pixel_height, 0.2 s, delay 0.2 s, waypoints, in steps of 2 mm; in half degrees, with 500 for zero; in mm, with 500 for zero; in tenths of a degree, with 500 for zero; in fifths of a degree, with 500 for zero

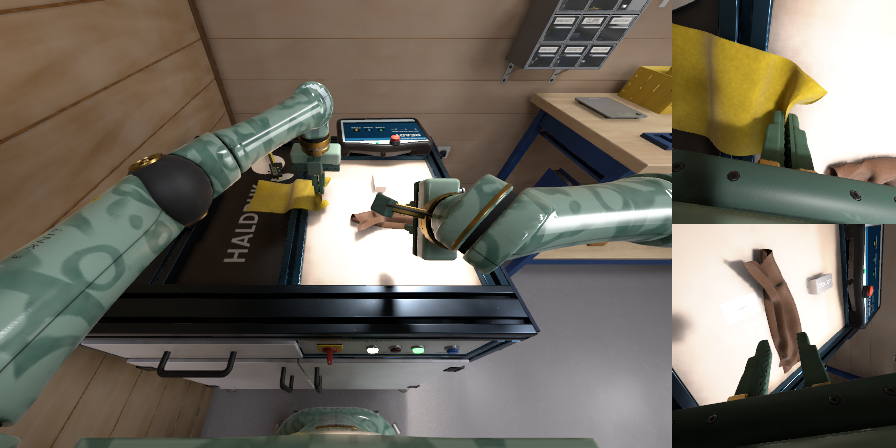R 142 307 286, 0 71 71, 1 -71 71, 29. L -44 388 465, 2 100 1, 100 -1 -6, 3. Base. Head 0 49. Camera 1326, 0 75 66, 100 0 0

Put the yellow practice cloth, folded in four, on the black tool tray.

R411216510 L315184475500500500497 B500500500 E500500
